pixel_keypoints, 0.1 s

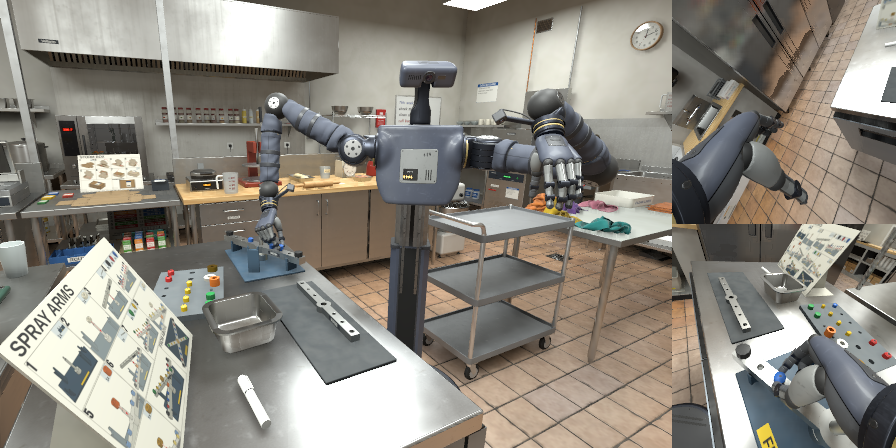R -197 74 1280, 40 91 9, -35 25 -90, 6, tips 16 31 124, 16 60 125, 7 45 63, -10 43 56, -22 41 51. L 445 -56 787, -1 97 26, 16 -26 95, 96, tips 15 12 123, 21 -106 124, 4 -106 125, -13 -107 122, -28 -104 102. Base. Camera 1392, 1 -97 -26

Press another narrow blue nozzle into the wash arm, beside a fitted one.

R429485501444530497442533505t502525490i505475489m500500500r500500500l501500500 L713375500 B500500500
